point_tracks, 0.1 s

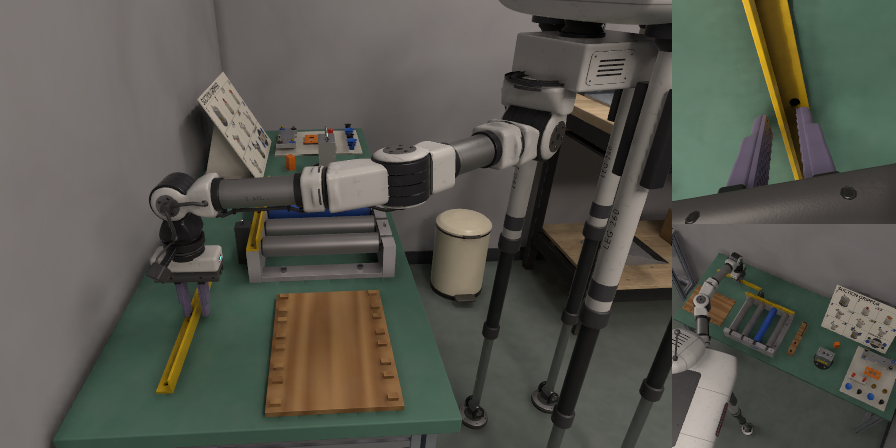R -255 154 847, 1 88 47, -100 2 -1, 22. Base. Camera 553, -1 -88 -47
0: (185.1, 251.3, 0.791)
1: (207.3, 307.2, 0.847)
2: (184.0, 307.7, 0.847)
base: (0.000, 0.000, 0.000)

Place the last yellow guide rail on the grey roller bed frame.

0: (185.1, 251.3, 0.791)
1: (201.2, 307.3, 0.847)
2: (190.0, 307.5, 0.847)
